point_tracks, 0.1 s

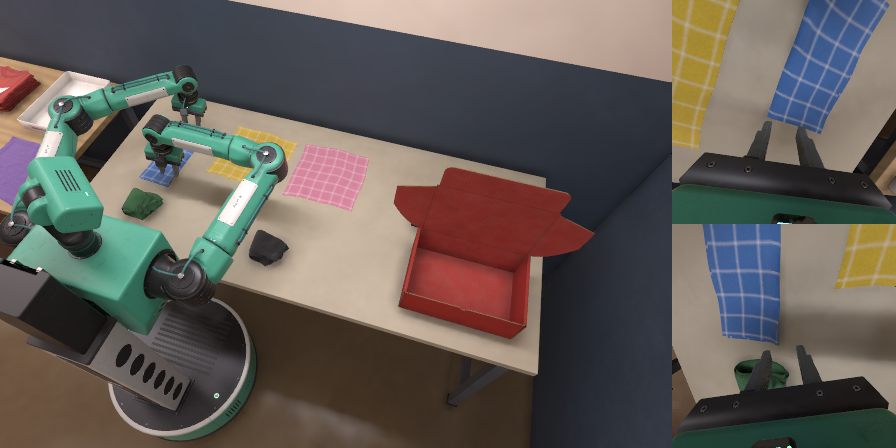R -580 -183 1442, -17 51 84, 98 20 8, 36. L -545 -377 1569, -18 54 83, -98 -20 -8, 36. Base. Camera 2019, 1 -54 -84
0: (162.3, 147.7, 1.341)
1: (160.3, 168.8, 1.440)
2: (176.6, 172.1, 1.445)
10: (187.5, 98.8, 1.470)
11: (183.8, 122.0, 1.567)
12: (198.7, 125.2, 1.572)
base: (0.000, 0.000, 0.000)

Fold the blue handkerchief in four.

0: (162.5, 146.5, 1.340)
1: (161.6, 168.6, 1.439)
2: (178.1, 170.7, 1.444)
10: (182.5, 97.3, 1.471)
11: (179.9, 121.8, 1.566)
12: (195.1, 123.9, 1.571)
